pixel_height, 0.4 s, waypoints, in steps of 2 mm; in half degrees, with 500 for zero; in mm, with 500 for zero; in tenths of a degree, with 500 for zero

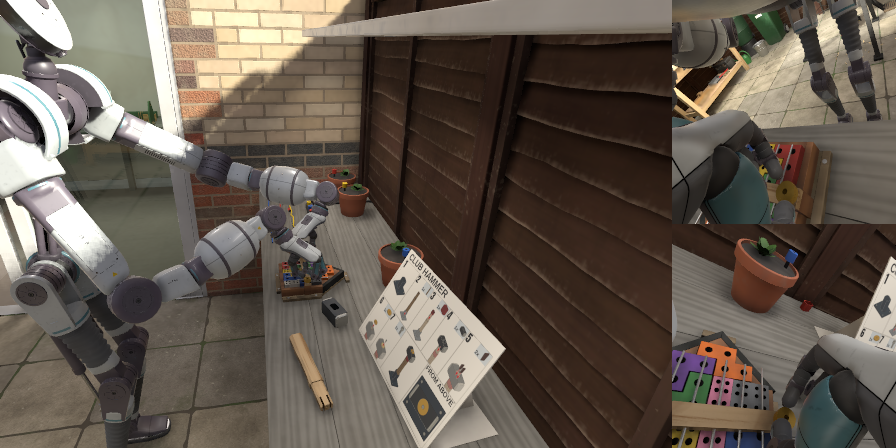R -84 743 1144, 0 100 1, 97 0 -24, 8, tips 28 38 134, 27 76 136, 9 56 79. L -114 743 1312, 0 100 1, 66 -1 75, 16, tips 24 -33 134, 26 -83 135, 9 -55 93. Base. Camera 1571, 1 42 91, 100 -2 0

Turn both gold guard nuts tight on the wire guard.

R307279414500500500508t498494500i499508500m500499508 L302254414500500500501t500500500i500500500m500500500 B500500500
